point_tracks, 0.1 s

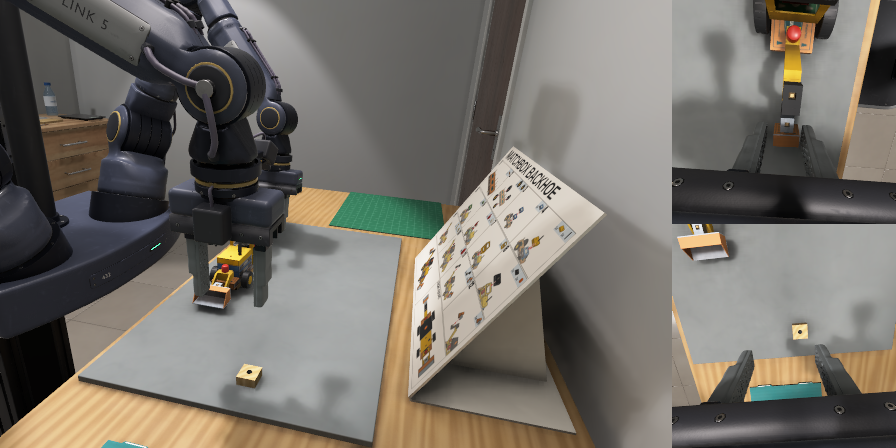R -122 75 465, -7 92 39, 98 14 -17, 62. L -139 -1 878, -9 96 25, -98 -13 17, 34. Base. Camera 369, 7 -94 -35
0: (226.4, 188.9, 0.419)
1: (197.3, 281.7, 0.472)
2: (263.6, 293.8, 0.458)
10: (274.1, 167.9, 0.848)
11: (259.7, 221.1, 0.883)
12: (283.2, 224.4, 0.874)
base: (0.000, 0.000, 0.000)

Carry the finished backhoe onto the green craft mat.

0: (228.3, 189.9, 0.415)
1: (199.2, 283.7, 0.468)
2: (266.1, 295.6, 0.454)
10: (274.1, 167.8, 0.849)
11: (259.6, 221.0, 0.883)
12: (283.1, 224.3, 0.874)
